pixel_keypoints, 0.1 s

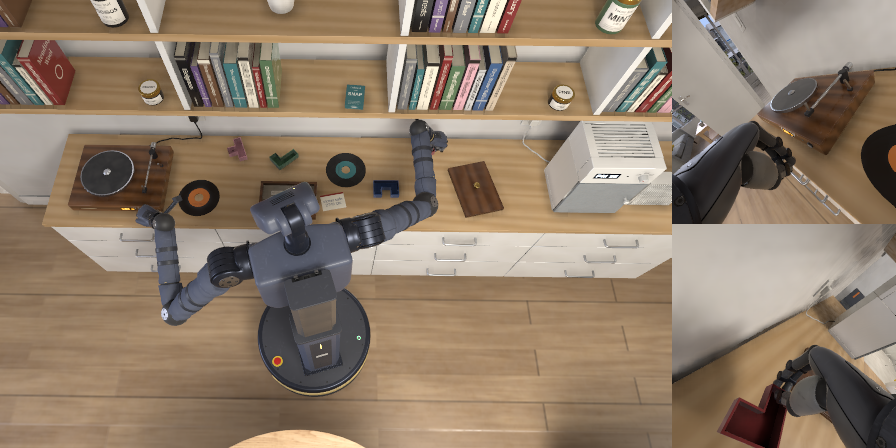R 412 -322 2066, -1 42 91, 95 -27 14, 0, tips 15 40 124, 24 53 125, 6 54 125, -10 41 58, -21 41 53. L -707 -27 1900, -12 21 97, 86 51 -1, 0, tips 15 -45 123, 24 -51 125, 6 -51 124, -10 -43 56, -22 -42 51. Base. Camera 1829, 0 -42 -91

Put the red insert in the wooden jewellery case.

R599360498591386498596385498t502514494i498492497m500494497r500501498l500501498 L311477500t502488495i497507497m500505498r500500500l500500500 B500500500
